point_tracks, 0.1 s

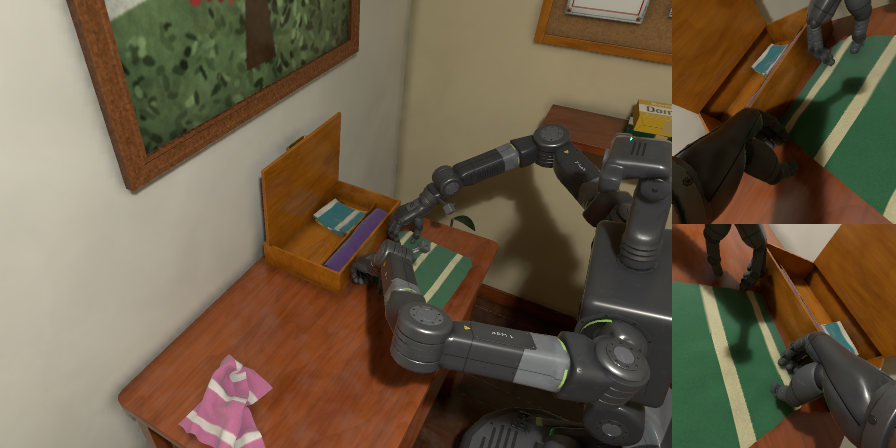R 211 50 1490, -1 81 59, -99 5 -9, 29, tips 15 25 125, 21 69 126, 4 69 125, -13 69 122, -27 71 109. L 105 164 1343, 2 76 64, 46 56 -69, 33, tips 15 -23 124, 21 -71 125, 4 -71 125, -13 -72 122, -27 -74 110. Camera 982, 0 -78 -62
0: (408.6, 206.7, 1.419)
1: (412.5, 238.9, 1.492)
2: (396.6, 239.8, 1.488)
3: (0.015, 0.025, 0.125)
4: (0.021, 0.069, 0.126)
5: (0.004, 0.069, 0.125)
6: (-0.013, 0.069, 0.122)
7: (-0.027, 0.071, 0.109)
10: (374.7, 250.9, 1.266)
11: (378.5, 289.2, 1.325)
12: (368.6, 276.7, 1.361)
13: (0.015, -0.023, 0.124)
14: (0.021, -0.071, 0.125)
15: (0.004, -0.071, 0.125)
16: (-0.013, -0.072, 0.122)
17: (-0.027, -0.074, 0.110)

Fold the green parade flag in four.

0: (412.7, 203.2, 1.408)
1: (417.2, 236.2, 1.480)
2: (399.5, 236.3, 1.478)
3: (0.015, 0.022, 0.124)
4: (0.021, 0.071, 0.126)
5: (0.004, 0.071, 0.125)
6: (-0.013, 0.071, 0.122)
7: (-0.027, 0.073, 0.109)
10: (378.5, 247.1, 1.256)
11: (382.5, 285.5, 1.316)
12: (371.6, 273.3, 1.351)
14: (0.021, -0.070, 0.125)
15: (0.004, -0.070, 0.125)
17: (-0.027, -0.073, 0.110)
